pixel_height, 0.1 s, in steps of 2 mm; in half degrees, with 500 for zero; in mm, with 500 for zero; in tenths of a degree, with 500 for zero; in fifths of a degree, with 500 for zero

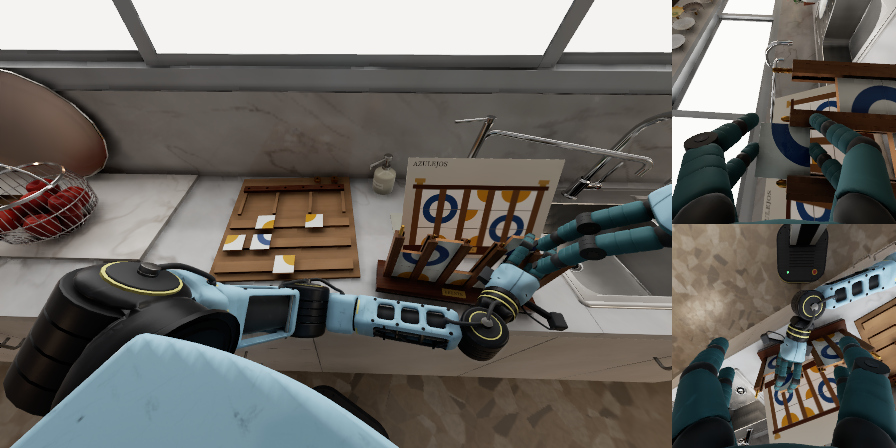R 305 225 117, 0 100 0, -85 0 52, 112, tips 19 -66 131, 19 66 131, -19 66 131, -19 -66 131. L 398 394 262, 73 -4 68, 6 100 0, 52, tips 18 34 131, 19 -34 131, -19 -35 131, -19 35 131. Base. Head 32 49. Camera 1532, 0 75 66, 100 0 0

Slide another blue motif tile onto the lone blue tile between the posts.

R617278653500500500500i500500500m500500500 L526255566500500500515t500507500i500492500m500520496r500478495 B500500500
